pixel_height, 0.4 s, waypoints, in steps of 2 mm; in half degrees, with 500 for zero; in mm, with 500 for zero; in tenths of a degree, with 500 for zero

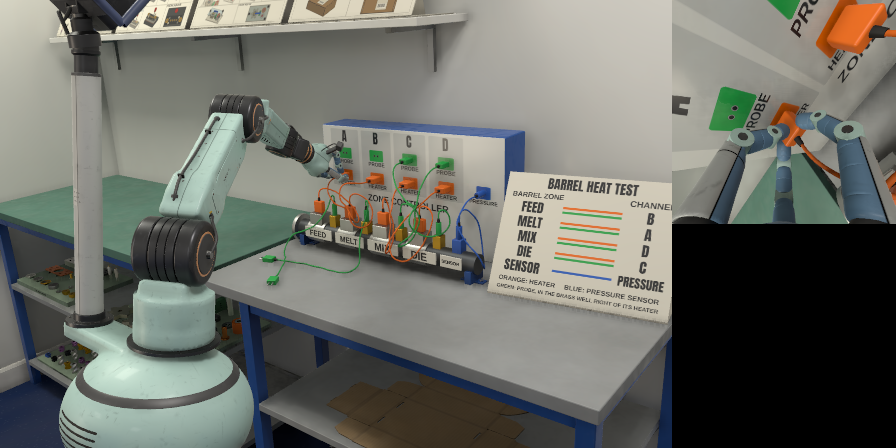R -17 444 1920, 59 52 62, -37 86 -36, 15, tips 0 -1 143, 22 11 145, -18 10 145. Base. Camera 1443, -2 30 95, 100 7 0

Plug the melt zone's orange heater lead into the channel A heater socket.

R341171498500500500485t500518487i470485482m530483479 B500500500
